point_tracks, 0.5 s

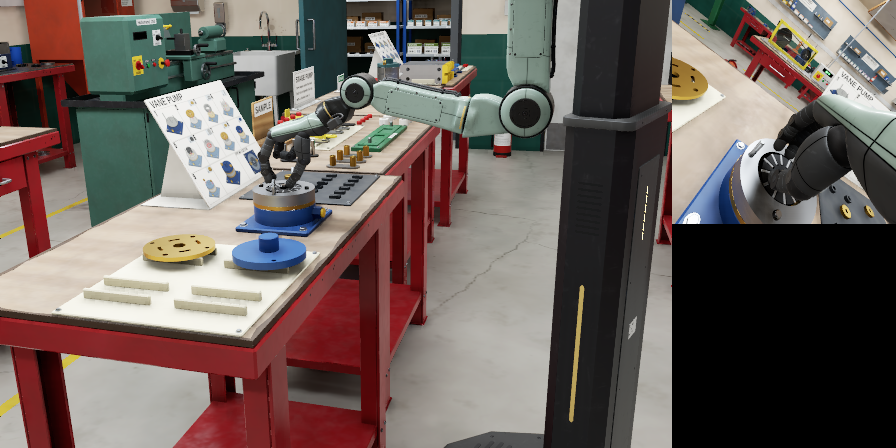R -122 -103 1609, -23 90 36, -93 -31 20, 27, tips 19 33 149, 31 79 150, 8 79 150, -13 48 80. Base. Camera 490, -2 -95 -30
0: (290.7, 124.9, 1.565)
1: (289.4, 179.7, 1.604)
2: (270.0, 173.4, 1.613)
3: (0.019, 0.033, 0.149)
4: (0.031, 0.079, 0.150)
5: (0.008, 0.079, 0.150)
6: (-0.013, 0.048, 0.080)
base: (0.000, 0.000, 0.000)

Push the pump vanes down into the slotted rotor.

0: (287.7, 115.9, 1.589)
1: (286.9, 169.9, 1.631)
2: (270.5, 162.6, 1.650)
5: (0.008, 0.078, 0.150)
6: (-0.013, 0.049, 0.080)
